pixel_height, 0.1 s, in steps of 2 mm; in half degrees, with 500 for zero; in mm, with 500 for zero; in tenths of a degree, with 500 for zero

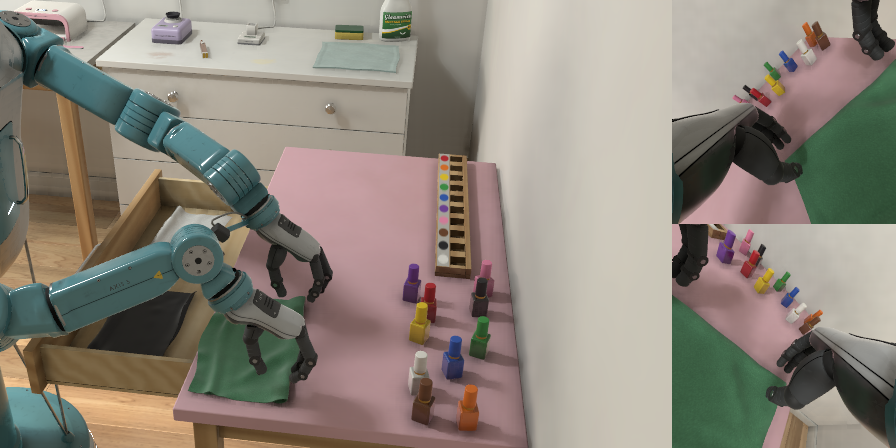R -62 759 880, 0 100 0, 99 0 -12, 34, tips 15 23 124, 22 71 125, 4 72 125. L -43 760 1073, 1 100 0, -99 1 12, 34, tips 15 -22 124, 21 -71 125, 4 -71 125. Base. Camera 1560, 1 51 86, 100 -3 0

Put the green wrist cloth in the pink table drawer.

R279373396500500500501t500500500i500500500m500500500 L296296395500500501501t500500500i500500500m500499499 B500500500
